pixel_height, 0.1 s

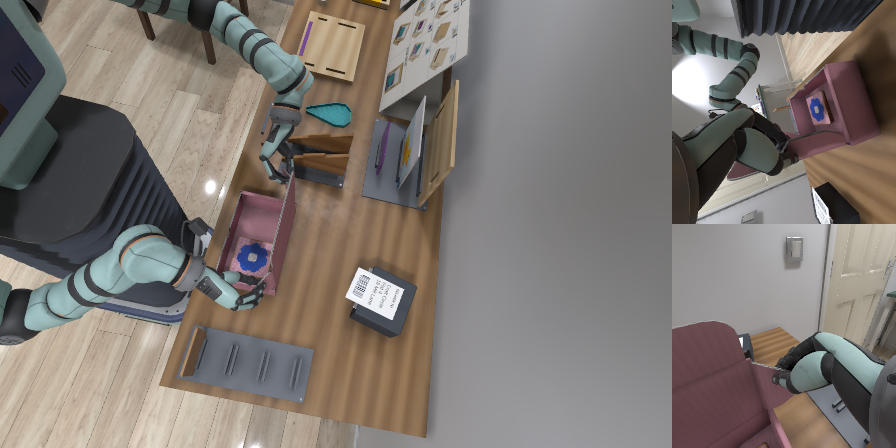R -53 674 151, 66 66 35, 48 0 -88, 0, tips 11 37 103, 18 44 105, 4 48 106. L -11 676 384, 47 67 -58, 78 0 63, 0, tips 13 -31 103, 18 -40 103, 3 -42 103. Base. Camera 840, 13 91 38, 99 -14 0

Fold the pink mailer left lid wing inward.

R255277162501512499500t507530482i499480488m501483490 L281181160499490499500t504469483i498515491m501505497 B500500500
